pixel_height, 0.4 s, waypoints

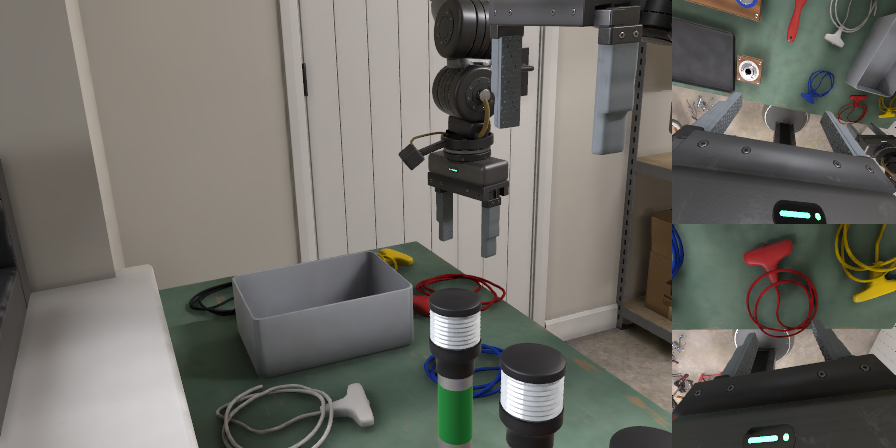R 165 329 866, 0 100 1, -55 -1 84, 75. L 161 98 498, 0 100 0, -34 0 94, 110. Camera 409, -2 32 95, 100 6 0

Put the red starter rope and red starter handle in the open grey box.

R468243075500499500500 L551122312
